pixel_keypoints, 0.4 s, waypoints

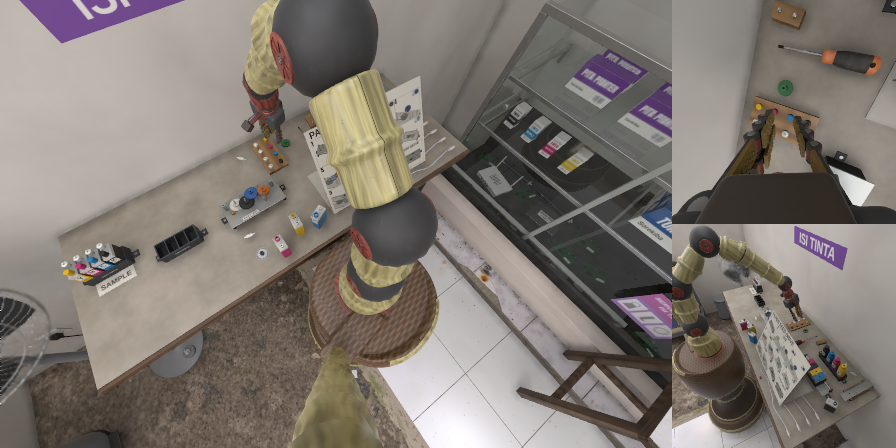R -220 -314 879, -13 13 98, 77 63 2, 30. Base. Camera 1650, -1 -39 -92

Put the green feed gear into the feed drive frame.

R438325604443357593449369573 B500500500
